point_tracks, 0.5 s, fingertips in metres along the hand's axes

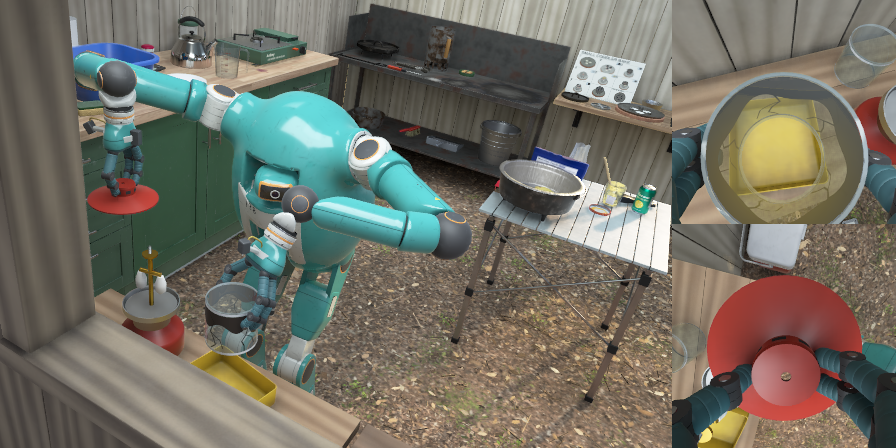R -470 -89 1264, -13 86 49, 21 -46 86, 45, tips 0 -31 145, 12 31 146, -12 31 146. L -194 159 1102, -54 84 3, -65 -44 62, 96, tips 0 58 146, 12 -56 147, -12 -56 147. Base. Camera 912, 13 -87 -48
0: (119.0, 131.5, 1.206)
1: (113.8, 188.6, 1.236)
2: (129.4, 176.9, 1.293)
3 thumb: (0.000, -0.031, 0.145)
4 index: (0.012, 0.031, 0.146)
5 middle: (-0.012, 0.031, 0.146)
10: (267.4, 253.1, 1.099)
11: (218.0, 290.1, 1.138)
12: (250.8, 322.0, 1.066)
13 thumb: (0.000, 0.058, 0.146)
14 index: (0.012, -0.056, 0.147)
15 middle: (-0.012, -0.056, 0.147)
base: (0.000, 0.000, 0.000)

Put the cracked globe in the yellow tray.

0: (119.0, 131.2, 1.206)
1: (115.7, 187.0, 1.243)
2: (127.7, 178.0, 1.286)
3 thumb: (0.000, -0.018, 0.142)
4 index: (0.012, 0.021, 0.145)
5 middle: (-0.012, 0.021, 0.145)
10: (253.2, 291.3, 1.104)
11: (206.0, 329.3, 1.136)
12: (234.7, 358.9, 1.075)
13 thumb: (0.000, 0.047, 0.147)
14 index: (0.012, -0.047, 0.148)
15 middle: (-0.012, -0.045, 0.147)
